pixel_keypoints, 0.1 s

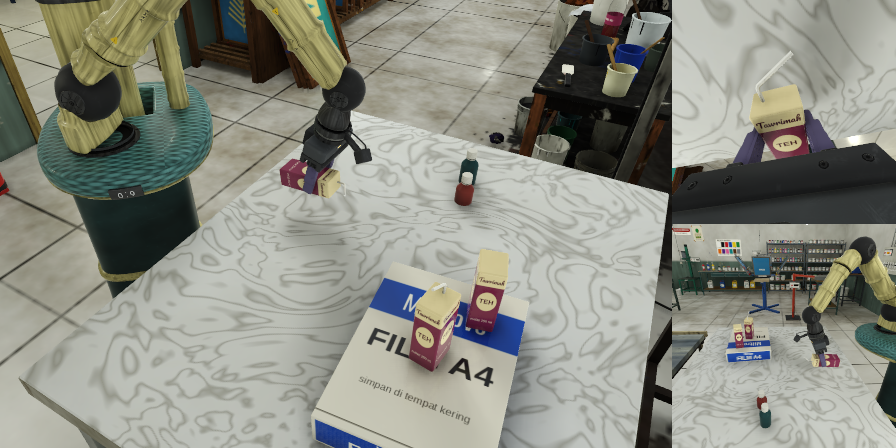R -41 -91 1062, -24 65 72, -50 55 -66, 49. Camera 679, 0 -77 -63

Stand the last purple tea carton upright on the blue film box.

R492343456494411452478434456
